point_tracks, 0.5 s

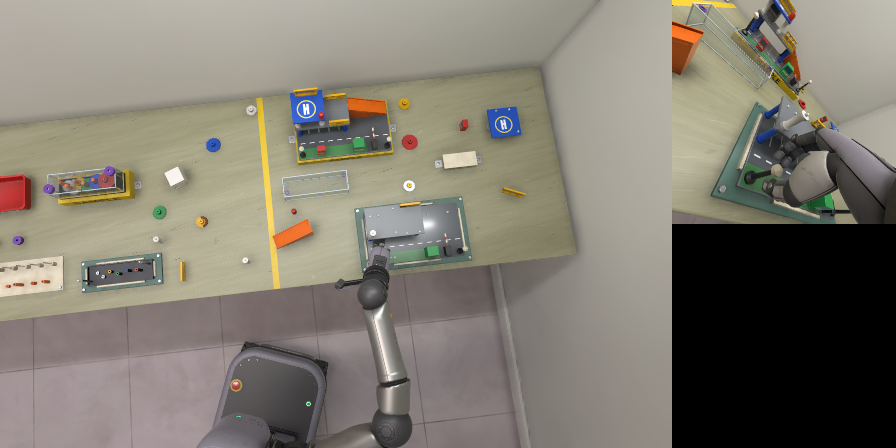R 109 97 1240, 6 16 99, 27 -95 13, 24, tips 13 21 104, 20 57 105, 6 57 105, -9 34 53. Base. Camera 1319, 0 -16 -99
0: (375.9, 254.5, 1.121)
1: (372.5, 265.8, 1.237)
2: (376.5, 250.6, 1.243)
3: (0.013, 0.021, 0.104)
4: (0.020, 0.057, 0.105)
5: (0.006, 0.057, 0.105)
6: (-0.009, 0.034, 0.053)
base: (0.000, 0.000, 0.000)

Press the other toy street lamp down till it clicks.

0: (379.1, 254.6, 1.104)
1: (373.0, 266.2, 1.219)
2: (377.1, 250.7, 1.226)
3: (0.013, 0.021, 0.105)
5: (0.005, 0.058, 0.106)
6: (-0.009, 0.034, 0.055)
